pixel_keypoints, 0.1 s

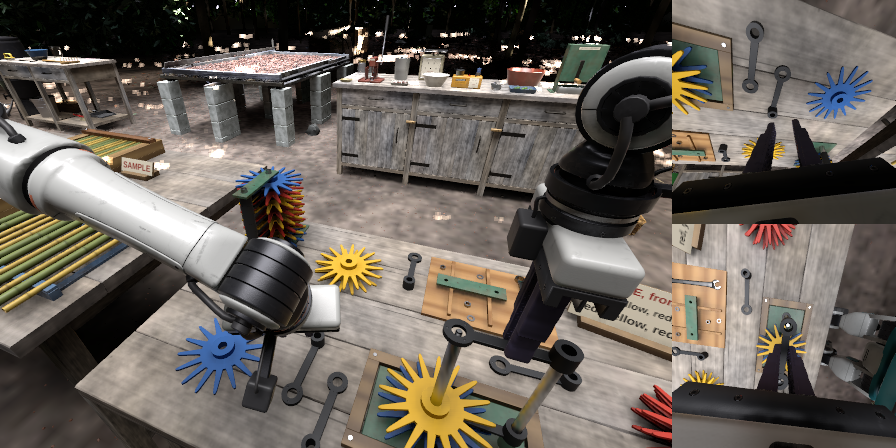R 205 132 349, 0 83 55, -35 52 -78, 13. L -64 165 492, -2 45 89, -100 2 -3, 30. Base. Camera 530, 0 -83 -55

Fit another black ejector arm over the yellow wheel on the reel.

R718563519676667509679697523 L450632500 B500500500
